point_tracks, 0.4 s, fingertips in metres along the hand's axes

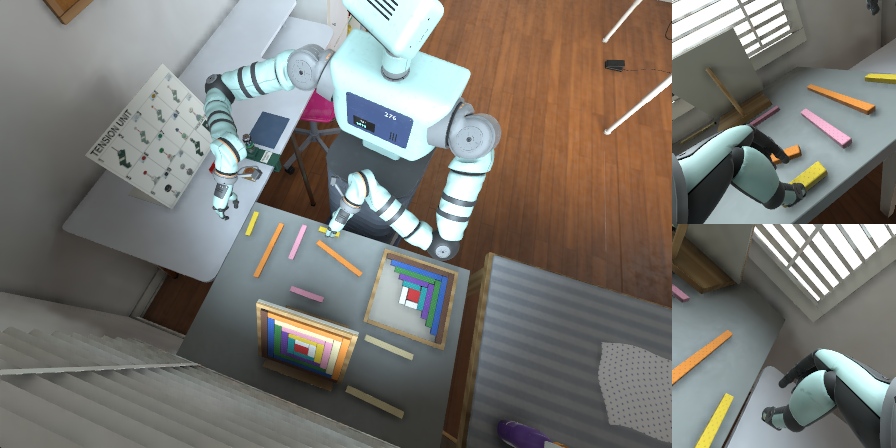R -315 -37 902, 0 40 92, -51 79 -34, 18, tips 12 18 105, 12 61 106, 6 36 62. L -20 16 978, -28 29 92, 35 -86 38, 18, tips 13 -18 104, 13 -61 105, 6 -37 62. Base. Camera 940, 0 -41 -91
0: (215.5, 190.6, 0.792)
1: (234.2, 205.6, 0.909)
2: (226.2, 215.5, 0.896)
3 thumb: (0.012, 0.018, 0.105)
4 index: (0.012, 0.061, 0.106)
5 middle: (0.006, 0.036, 0.062)
10: (339.7, 216.5, 0.868)
11: (331.1, 222.9, 0.985)
12: (326.8, 233.1, 0.970)
13 thumb: (0.013, -0.018, 0.104)
14 index: (0.013, -0.061, 0.105)
15 middle: (0.006, -0.037, 0.062)
base: (0.000, 0.000, 0.000)

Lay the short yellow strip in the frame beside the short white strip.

0: (215.6, 190.8, 0.792)
1: (234.3, 205.8, 0.908)
2: (226.4, 215.7, 0.895)
3 thumb: (0.012, 0.017, 0.105)
10: (339.1, 217.4, 0.881)
11: (330.1, 223.8, 0.998)
12: (326.2, 233.9, 0.983)
13 thumb: (0.012, -0.018, 0.104)
